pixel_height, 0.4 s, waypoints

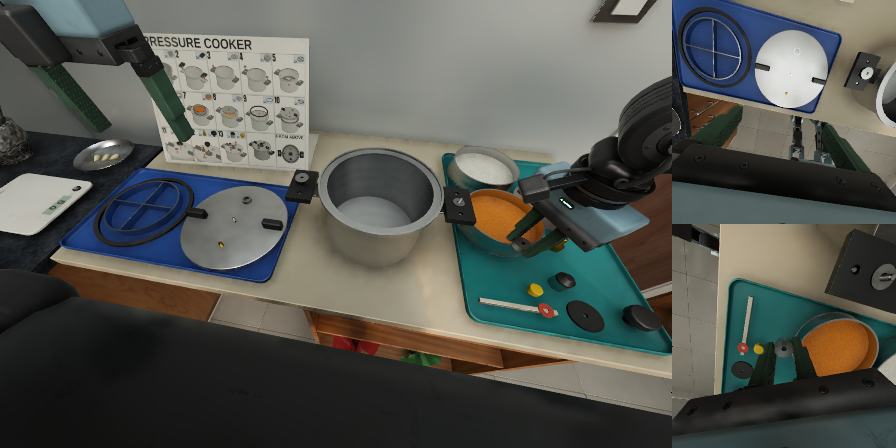R 312 318 199, 0 100 1, -32 -1 95, 24. L -247 151 268, 0 100 0, 98 0 -18, 110. Base. Camera 423, 0 80 60, 100 0 0

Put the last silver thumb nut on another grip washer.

R494190163500419499477 L138124270500500500500 B500500500
